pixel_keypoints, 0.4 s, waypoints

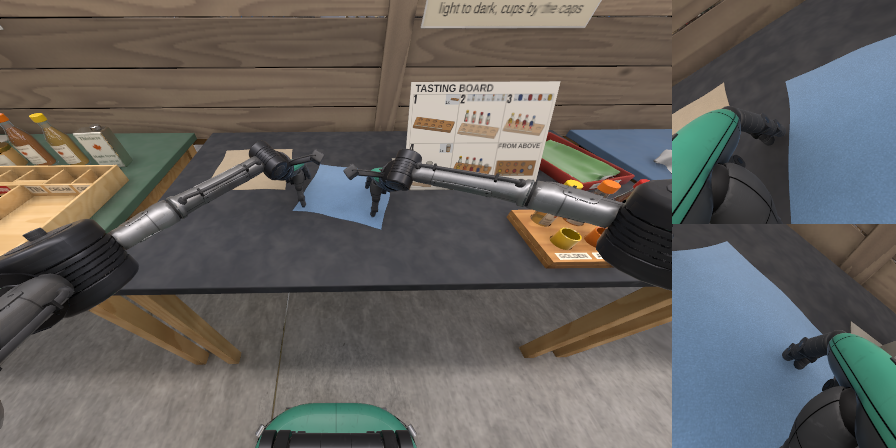R 106 -72 659, -6 60 80, 0 -80 60, 96, tips 17 -5 123, 24 106 124, 6 106 125, -10 40 66, -21 39 60. L -96 -108 692, 17 59 79, 0 80 -60, 96, tips 15 12 122, 24 -106 124, 7 -106 126, -10 -40 66, -21 -39 60. Base. Head 0 38. Camera 449, 0 -69 -73

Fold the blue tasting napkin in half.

R544414507537487503533441510t500497499m500500500r500500499l500500500 L455400506466467506469428505t500500501i500500500r500500500l500500500 B469500500
